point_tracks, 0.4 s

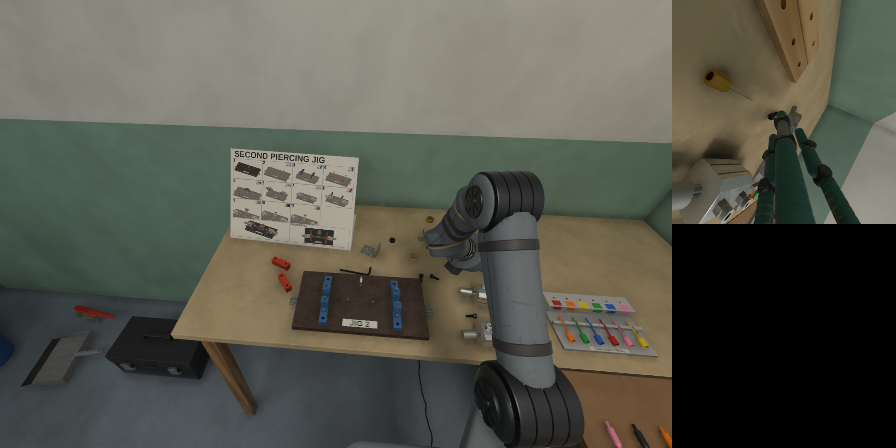R 463 113 869, 72 25 65, -7 -90 43, 35. Base. Camera 711, 0 -75 -66
0: (474.8, 253.6, 0.792)
1: (494.3, 270.1, 0.858)
2: (488.7, 252.4, 0.881)
base: (0.000, 0.000, 0.000)

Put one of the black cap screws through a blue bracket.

0: (479.1, 257.9, 0.810)
1: (495.9, 272.9, 0.880)
2: (490.0, 256.8, 0.903)
